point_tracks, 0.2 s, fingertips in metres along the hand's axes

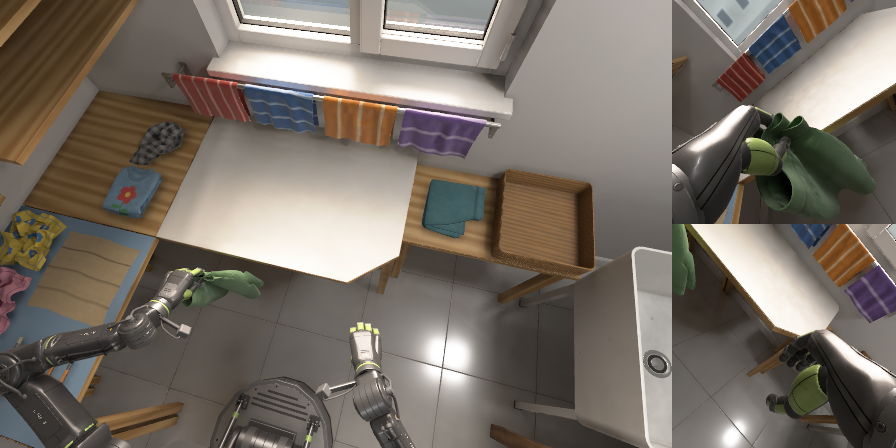R 61 332 890, 6 37 93, -9 -92 38, 50, tips 15 14 124, 21 79 125, 4 79 125, -12 80 122, -27 82 109. L -408 175 987, 14 9 99, -22 97 -6, 0, tips 23 -60 113, 21 -73 125, 4 -41 122, -13 -52 122, -27 -54 109. Base. Camera 1887, -7 -39 -92
0: (357.8, 345.2, 0.779)
1: (359.2, 360.8, 0.876)
2: (356.1, 333.0, 0.903)
3 thumb: (0.015, 0.014, 0.124)
4 index: (0.021, 0.079, 0.125)
5 middle: (0.004, 0.079, 0.125)
6 ring: (-0.012, 0.080, 0.122)
7 little: (-0.027, 0.082, 0.109)
10: (172.9, 285.6, 0.869)
11: (197.2, 285.2, 0.987)
12: (198.8, 278.6, 0.988)
13 thumb: (0.023, -0.060, 0.113)
14 index: (0.021, -0.073, 0.125)
15 middle: (0.004, -0.041, 0.122)
16 ring: (-0.013, -0.052, 0.122)
17 little: (-0.027, -0.054, 0.109)
base: (0.000, 0.000, 0.000)

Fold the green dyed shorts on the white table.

4 index: (0.021, 0.080, 0.126)
5 middle: (0.004, 0.080, 0.125)
10: (172.8, 285.6, 0.869)
11: (197.1, 285.2, 0.986)
12: (198.8, 278.6, 0.987)
13 thumb: (0.020, -0.072, 0.106)
14 index: (0.020, -0.057, 0.120)
15 middle: (0.006, -0.034, 0.118)
